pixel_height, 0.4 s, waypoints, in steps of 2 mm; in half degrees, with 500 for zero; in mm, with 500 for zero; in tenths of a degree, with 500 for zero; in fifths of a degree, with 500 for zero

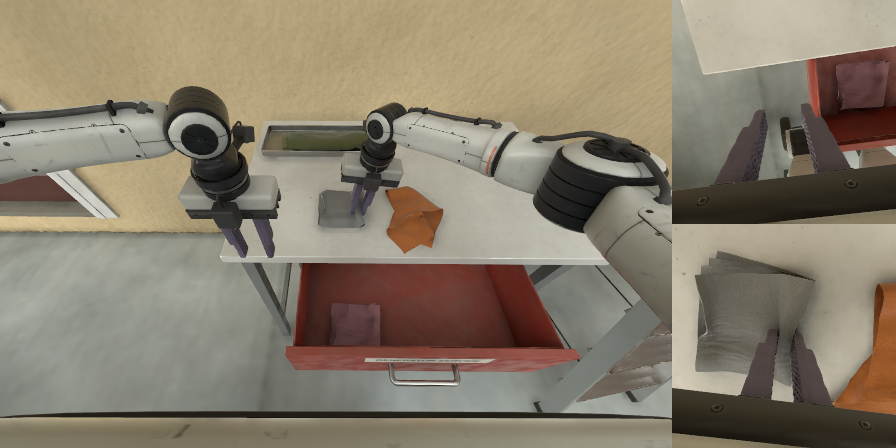R 58 513 452, -14 99 7, 99 14 0, 16. L -151 416 265, 0 100 0, 100 0 -1, 41. Base. Head 0 52. Camera 1328, 0 79 62, 100 0 0

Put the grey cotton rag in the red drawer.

R356208407500500501499 L256248456 B500500500 E500501
